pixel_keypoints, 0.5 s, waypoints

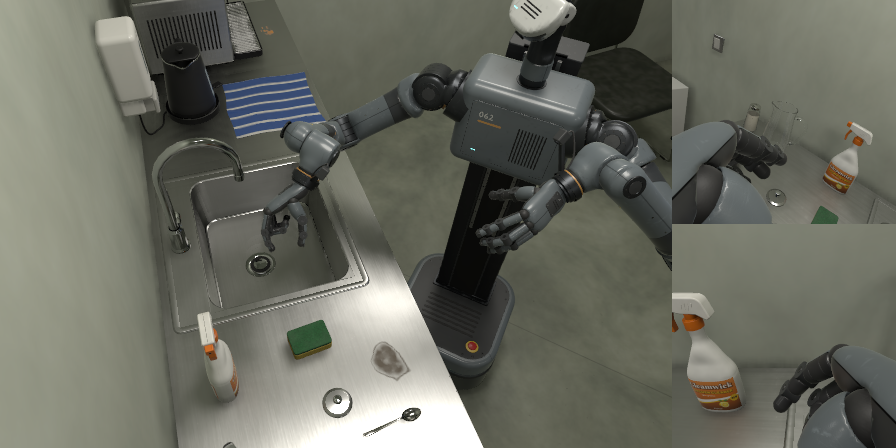R -113 42 1210, 11 98 19, -99 12 -4, 31, tips 17 13 123, 26 79 125, 6 44 75, -13 40 67. L 305 -17 1060, -77 16 62, 34 -71 61, 96, tips 17 13 122, 29 -106 124, 6 -107 125, -18 -107 121. Camera 2092, 1 -63 -77

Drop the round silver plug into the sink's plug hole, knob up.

R457574412486637440462654430t500501500i500500500m500500500r500500500 L714469500
